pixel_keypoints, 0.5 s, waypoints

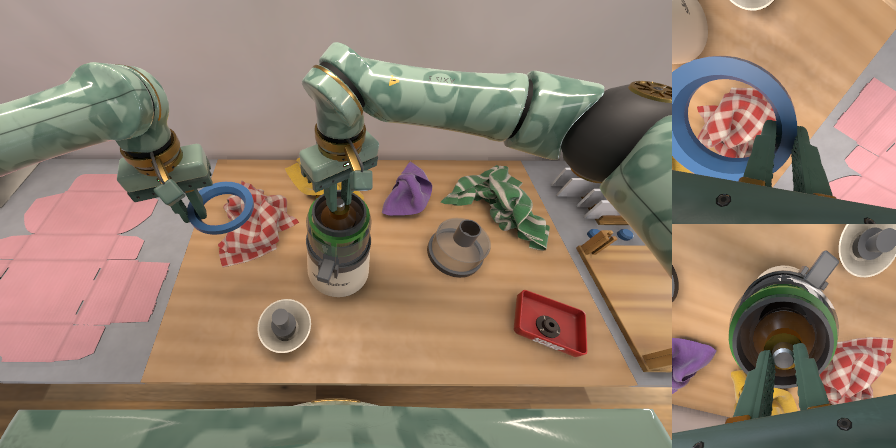R 5 -42 521, 0 58 82, -86 42 -30, 19. L -246 -20 509, 0 58 82, -95 25 -18, 16. Base. Head 0 54. Camera 662, 0 -58 -81

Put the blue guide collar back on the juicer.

R503386508507468488498462522 L324404500352484503363480497 B500500500
